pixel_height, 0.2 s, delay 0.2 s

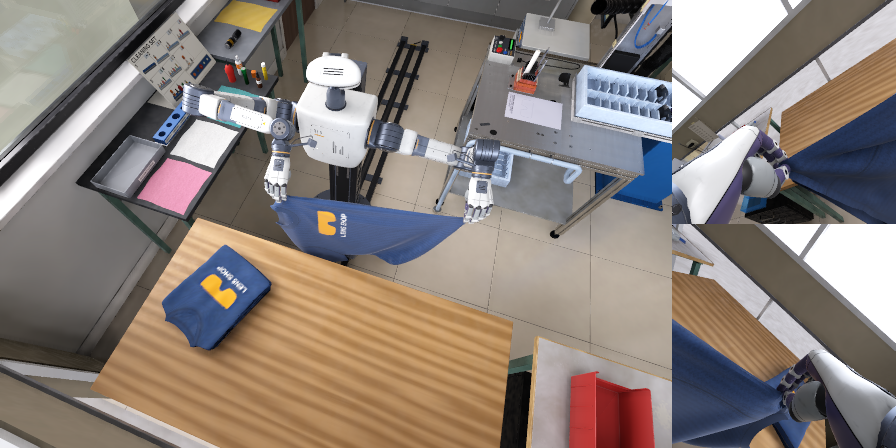R -186 992 648, -4 97 -25, -13 -26 -96, 0, tips 8 53 118, 18 56 125, 3 63 127, -12 54 122, -28 55 109. L 429 994 563, -4 97 -26, 13 26 96, 0, tips 15 -51 119, 18 -61 126, 4 -56 124, -12 -52 122, -28 -54 109. Base. Camera 1333, -1 88 48, 100 1 0

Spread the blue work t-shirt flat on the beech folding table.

R285201300500500500500t511523486i502480491m502484493r500499500l500500500 L461221299t505476485i502526489m501509496r500500500l500500500 B500500500
